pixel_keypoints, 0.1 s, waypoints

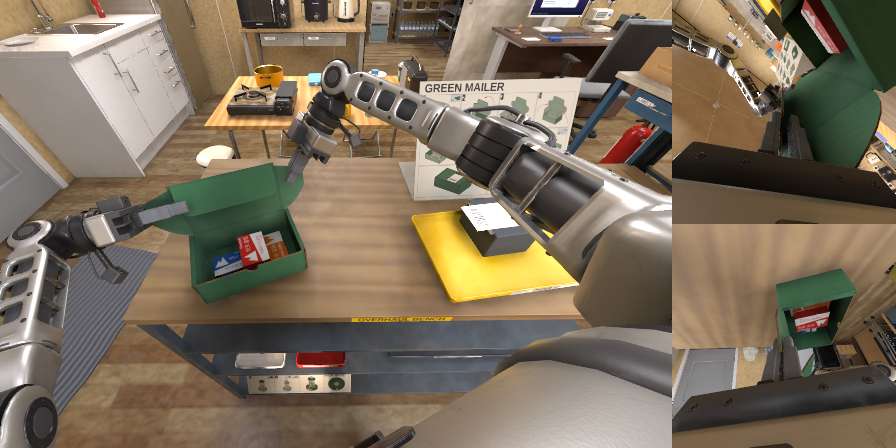R -98 -103 561, -52 73 44, 41 67 -62, 2. L -284 -31 480, 91 -30 27, -33 -19 92, 12. Base. Head -24 47. Camera 1337, 0 -68 -73

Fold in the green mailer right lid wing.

R481352501452424496454430503 L238511435324484445318483451 B500500500 E502500
